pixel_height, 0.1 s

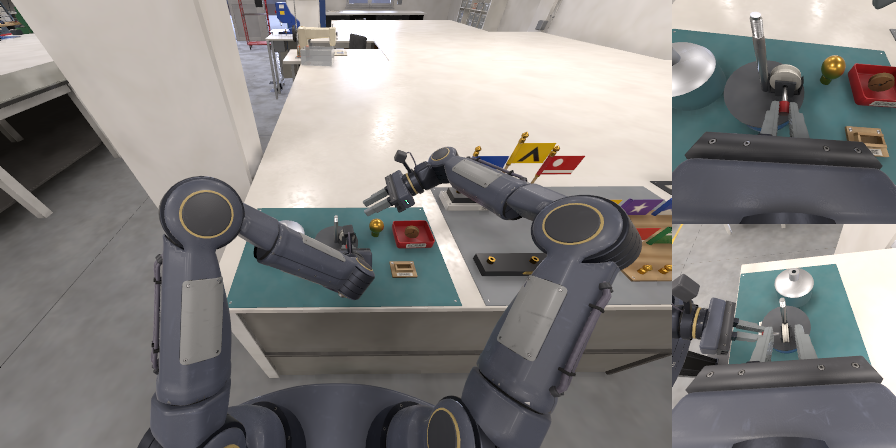R 93 450 517, -80 60 -1, -1 0 100, 30. L 35 567 456, -1 58 82, 100 0 1, 14. Base. Head 0 45. Camera 665, 0 71 71, 100 0 0

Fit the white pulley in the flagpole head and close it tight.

R368206215 L347247099500500500486 B500500500 E501500
